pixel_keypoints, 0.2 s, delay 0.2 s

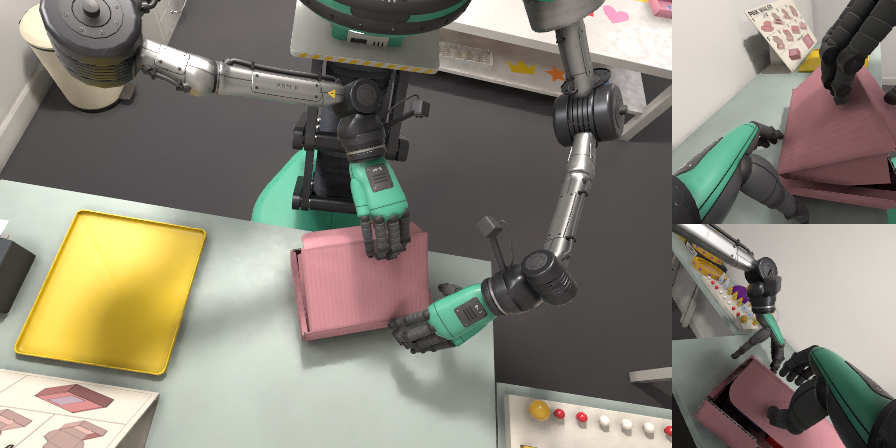R 81 20 677, 1 68 73, 35 68 -64, 46, tips 15 16 124, 21 77 126, 4 77 125, -12 77 122, -27 79 109. L 147 146 718, -30 15 94, 78 -53 33, 96, tips 15 12 123, 21 -106 124, 4 -106 125, -13 -107 122, -28 -105 102. Base. Camera 1524, 10 -42 -90

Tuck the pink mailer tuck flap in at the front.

R549431528540503512555537510t500501500m500500500r500500500l500500500 L622628500t500500500i500499499m500500500r500500500l500500500 B500500500
